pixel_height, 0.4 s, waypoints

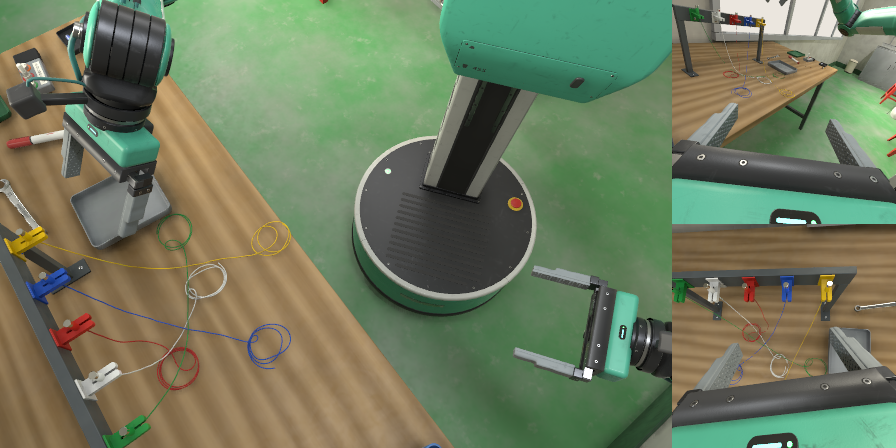R -297 548 286, -41 81 -42, -73 -2 69, 110. L 276 664 167, -92 19 35, 34 -6 94, 110. Camera 871, 0 91 41, 100 -1 0

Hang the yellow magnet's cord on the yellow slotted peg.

R103195330501498497500 L531312207500500500500
